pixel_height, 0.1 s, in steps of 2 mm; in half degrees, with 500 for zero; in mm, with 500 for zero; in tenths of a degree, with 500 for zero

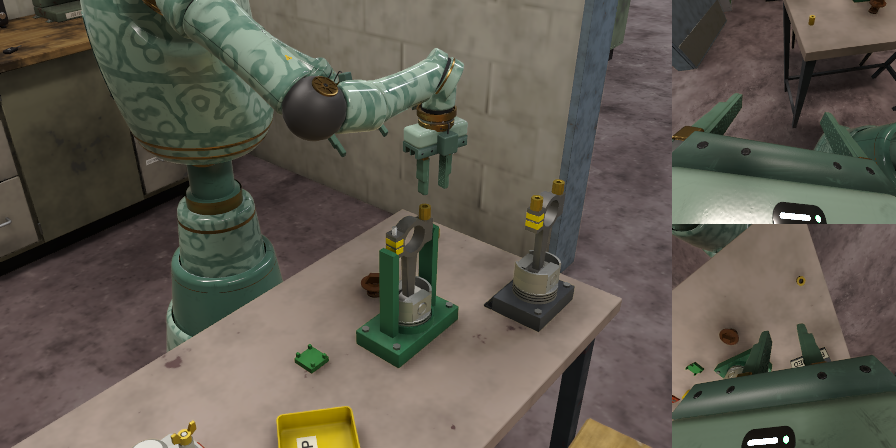R 158 598 1122, -1 100 -1, 86 1 51, 36. L 38 680 1512, 49 57 -66, -86 20 -47, 110. Base. Camera 1555, -2 52 86, 100 4 0

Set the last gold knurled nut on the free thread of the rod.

R433190461501483500500 L362140437500500500500 B500500500
